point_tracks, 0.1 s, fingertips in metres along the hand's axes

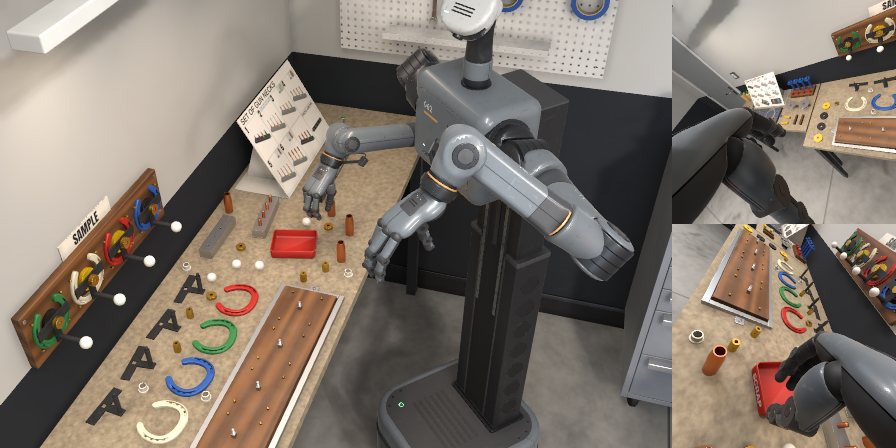R -40 -38 2196, 4 77 63, -70 47 -54, 28, tips 17 25 123, 25 69 125, 6 69 125, -13 40 67. L 113 54 1345, 3 78 63, 89 -30 33, 96, tips 17 13 122, 29 -106 123, 6 -107 125, -18 -107 121. Base. Camera 2318, -3 -78 -63
0: (319.1, 175.9, 2.120)
1: (327.0, 205.9, 2.208)
2: (315.2, 213.6, 2.183)
3 thumb: (0.017, 0.025, 0.123)
4 index: (0.025, 0.069, 0.125)
5 middle: (0.006, 0.069, 0.125)
6 ring: (-0.013, 0.040, 0.067)
10: (400.4, 199.4, 1.270)
11: (427.0, 243.5, 1.364)
12: (370.0, 264.5, 1.326)
13 thumb: (0.017, 0.013, 0.122)
14 index: (0.029, -0.106, 0.123)
15 middle: (0.006, -0.107, 0.125)
16 ring: (-0.018, -0.107, 0.121)
base: (0.000, 0.000, 0.000)

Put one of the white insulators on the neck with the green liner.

0: (326.8, 186.5, 2.086)
1: (333.9, 216.3, 2.176)
2: (323.4, 225.0, 2.147)
3 thumb: (0.017, 0.024, 0.123)
4 index: (0.026, 0.069, 0.125)
5 middle: (0.006, 0.068, 0.125)
6 ring: (-0.013, 0.041, 0.066)
10: (400.4, 199.2, 1.270)
11: (427.0, 243.3, 1.365)
12: (370.0, 264.2, 1.326)
